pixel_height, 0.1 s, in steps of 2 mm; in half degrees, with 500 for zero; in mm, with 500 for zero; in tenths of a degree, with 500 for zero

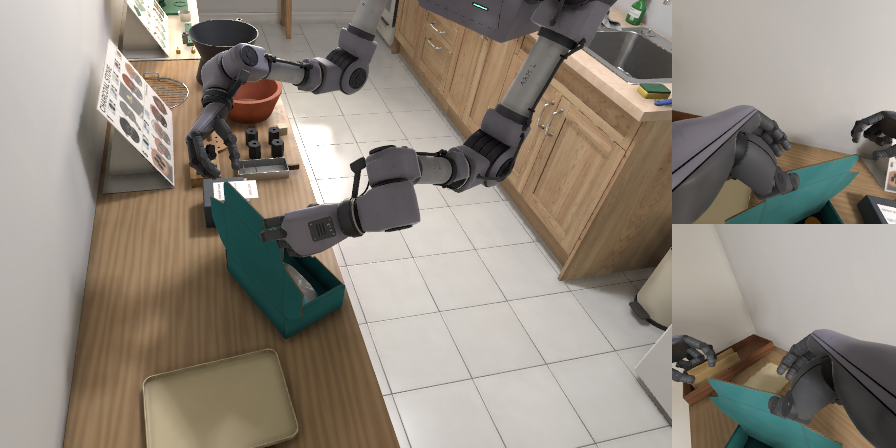R -175 624 842, 49 64 -59, -73 -7 -68, 32, tips 15 23 124, 23 70 125, 5 71 125, -11 40 66, -27 37 60. L -48 623 685, -47 65 60, 82 7 57, 33, tips 15 -23 125, 23 -70 125, 5 -70 125, -11 -40 66, -27 -38 59. Base. Camera 1748, 5 67 74, 100 -8 0

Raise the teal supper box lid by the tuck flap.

R224169560500500500496t500503500i500496500m500497500r500500500l500499499 L280224560500500500495t500496500i500503500m500503500r500500500l500500500 B500500500
